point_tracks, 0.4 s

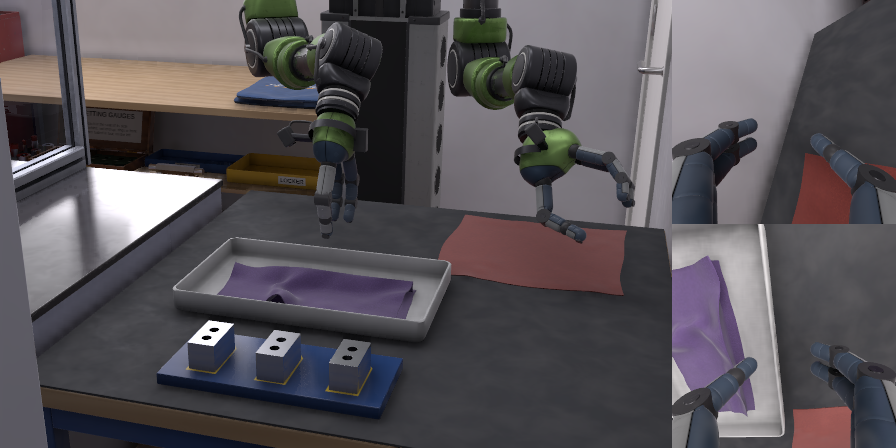R -2 -8 1264, -1 95 30, 27 -29 92, 58, tips 0 -38 146, 12 37 146, -12 36 147. L 346 -14 1159, 44 69 -57, -73 65 23, 58, tips 0 38 145, 12 -37 146, -12 -37 147. Base. Camera 493, 0 -94 -34
0: (333.9, 134.9, 1.228)
1: (325.7, 225.4, 1.228)
2: (340.6, 209.8, 1.300)
3: (0.000, -0.038, 0.146)
4: (0.012, 0.037, 0.146)
5: (-0.012, 0.036, 0.147)
10: (545.8, 152.9, 1.227)
11: (575.2, 231.5, 1.168)
12: (622.3, 192.9, 1.150)
13: (0.000, 0.038, 0.145)
14: (0.012, -0.037, 0.146)
15: (-0.012, -0.037, 0.147)
base: (0.000, 0.000, 0.000)

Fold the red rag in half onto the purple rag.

0: (422.5, 125.4, 1.266)
1: (415.0, 213.2, 1.271)
2: (424.9, 196.6, 1.342)
5: (-0.012, 0.037, 0.147)
10: (576.8, 140.6, 1.229)
11: (598.1, 228.8, 1.211)
12: (635.2, 205.6, 1.245)
13: (0.000, 0.039, 0.145)
